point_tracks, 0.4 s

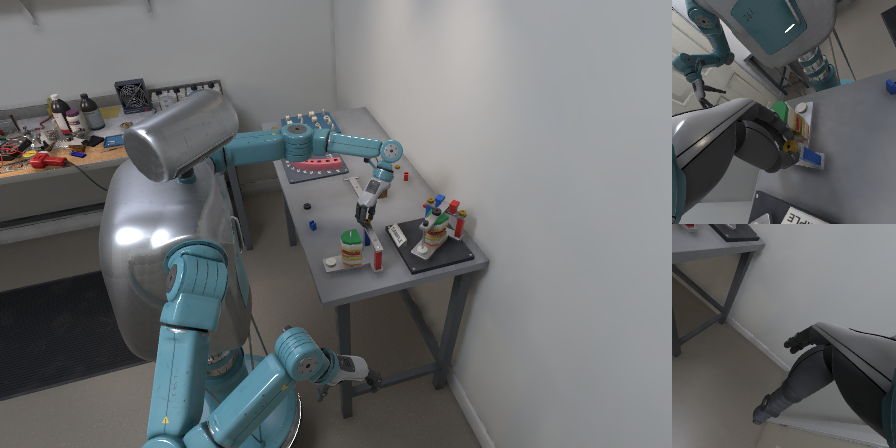R 22 353 899, -5 78 63, 96 -14 25, 96, tips 15 -12 123, 21 106 124, 4 106 125. L 98 -13 1316, 4 76 65, 58 -54 61, 16, tips 15 -31 124, 24 -62 125, 6 -62 125. Base. Camera 963, -4 -76 -65
0: (349.2, 356.5, 0.823)
1: (318.8, 395.7, 0.885)
2: (370.9, 382.8, 0.913)
3: (0.015, -0.012, 0.123)
4: (0.021, 0.106, 0.124)
5: (0.004, 0.106, 0.125)
10: (366.9, 187.2, 1.239)
11: (369.5, 215.6, 1.327)
12: (363.3, 221.8, 1.305)
13: (0.015, -0.031, 0.124)
14: (0.024, -0.062, 0.125)
15: (0.006, -0.062, 0.125)
base: (0.000, 0.000, 0.000)

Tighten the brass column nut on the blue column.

0: (349.2, 356.4, 0.824)
1: (318.8, 395.6, 0.885)
2: (370.9, 382.7, 0.913)
10: (366.9, 185.2, 1.234)
11: (369.8, 212.8, 1.326)
12: (363.1, 221.1, 1.297)
13: (0.015, -0.025, 0.124)
14: (0.024, -0.068, 0.125)
15: (0.006, -0.067, 0.125)
